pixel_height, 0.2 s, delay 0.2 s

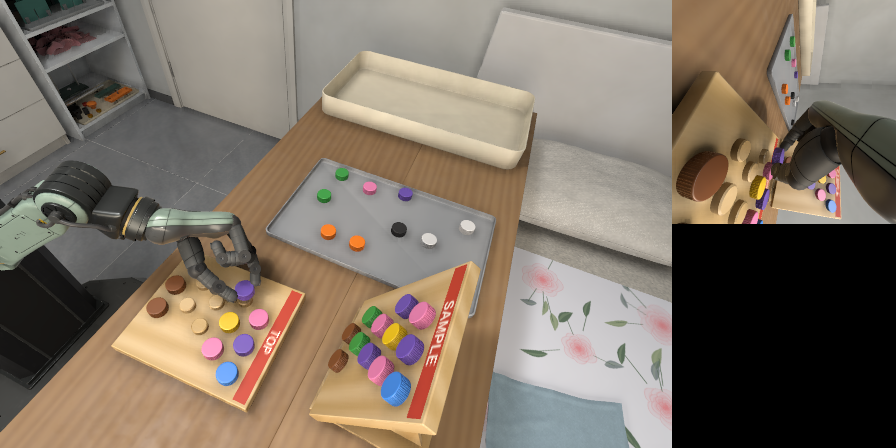R -128 515 302, 53 62 -58, 76 -4 65, 13, tips 19 35 148, 20 78 150, 9 54 76, -13 52 68. Base. Camera 574, 4 76 65, 100 -5 0

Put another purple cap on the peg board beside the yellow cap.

R239287053500501500487t501513496i502487496m500500500r500500500 B500500500
